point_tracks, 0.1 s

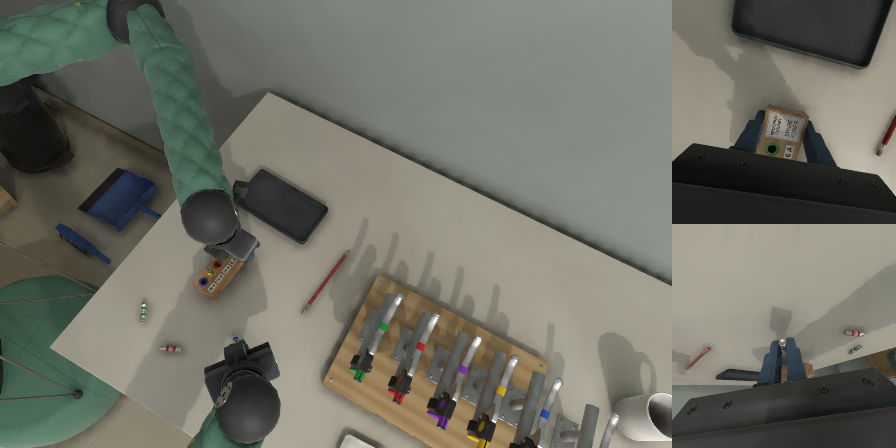R -179 230 808, -28 -12 95, -91 34 -22, 9. L -201 51 898, -1 30 95, 85 50 -15, 50. Camera 876, 10 -46 -88
0: (242.6, 378.1, 0.694)
1: (244.9, 344.9, 0.811)
2: (229.8, 351.1, 0.805)
10: (222.8, 231.5, 0.784)
11: (250.5, 256.8, 0.893)
12: (222.7, 239.3, 0.904)

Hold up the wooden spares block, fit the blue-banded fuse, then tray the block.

0: (236.8, 359.9, 0.675)
1: (241.8, 335.0, 0.794)
2: (231.4, 340.4, 0.790)
10: (240.2, 221.4, 0.770)
11: (262.9, 245.9, 0.882)
12: (239.5, 229.2, 0.890)
